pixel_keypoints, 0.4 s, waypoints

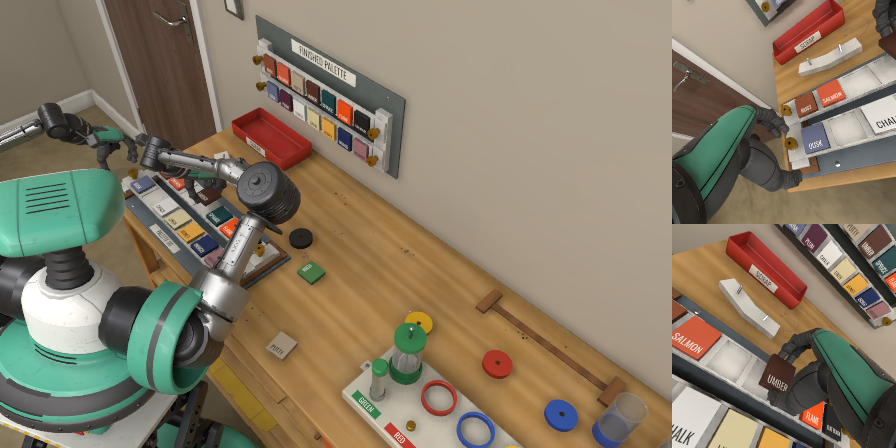R -325 -78 1382, 1 69 73, 71 -51 48, 46, tips 15 17 124, 24 77 125, 7 77 125, -10 43 56, -22 42 51. L -558 -153 1416, 1 69 72, -56 60 -57, 58, tips 15 -10 125, 24 -84 126, 6 -83 125, -10 -40 66, -22 -39 59. Base. Camera 1042, -1 -68 -73

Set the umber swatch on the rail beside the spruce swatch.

R361406515361467517377453511t502522496i499489498m500489497r500500500l500500500 L271354499t500500500i500500500m500499500r500500500l500500500 B500500500
